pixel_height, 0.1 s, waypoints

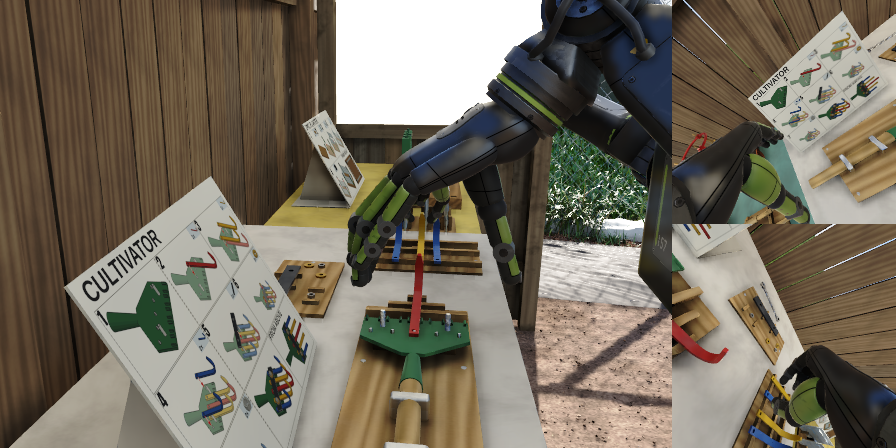R 152 306 1084, 4 88 47, -99 -3 15, 10, tips 15 29 124, 15 65 125, 6 42 73, -10 41 66, -21 40 59. L 82 178 479, 0 100 0, 99 0 -16, 96, tips 15 12 123, 21 -106 124, 4 -106 125, -13 -107 122, -28 -104 102. Base. Camera 451, 0 28 96, 100 1 0

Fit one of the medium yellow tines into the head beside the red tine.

R421212145504501499501t500500500i500500500m500501501r500500500l500500500 L436267272500500500500 B500501500
